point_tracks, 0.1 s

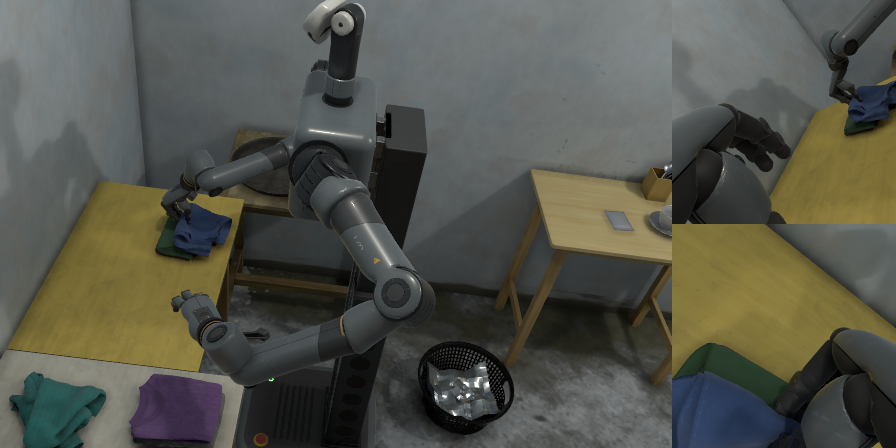R -467 -8 1950, 9 77 63, -98 -3 19, 5, tips 10 28 124, 23 47 124, 6 51 127, -13 49 122. L -297 215 1407, -33 43 84, 42 86 -27, 80, tips 17 2 123, 28 -95 125, 6 -95 125, -17 -95 121. Base. Camera 1384, 12 -75 -65
0: (169.5, 188.3, 1.875)
1: (183.5, 220.6, 1.948)
2: (175.8, 220.3, 1.953)
3: (0.010, 0.028, 0.124)
4: (0.023, 0.047, 0.124)
5: (0.006, 0.051, 0.127)
6: (-0.013, 0.049, 0.122)
10: (207.1, 304.5, 1.306)
11: (206.6, 343.5, 1.393)
12: (189.7, 301.5, 1.420)
13: (0.017, 0.002, 0.123)
14: (0.028, -0.095, 0.125)
15: (0.006, -0.095, 0.125)
16: (-0.017, -0.095, 0.121)
base: (0.000, 0.000, 0.000)

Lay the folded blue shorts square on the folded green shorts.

0: (167.5, 188.5, 1.874)
1: (180.5, 220.6, 1.949)
2: (174.2, 220.4, 1.952)
3: (0.019, 0.060, 0.112)
4: (0.023, 0.032, 0.117)
5: (0.006, 0.039, 0.120)
6: (-0.012, 0.048, 0.121)
10: (207.0, 304.5, 1.306)
11: (206.5, 343.4, 1.393)
12: (189.6, 301.5, 1.420)
13: (0.017, 0.001, 0.123)
16: (-0.016, -0.095, 0.121)
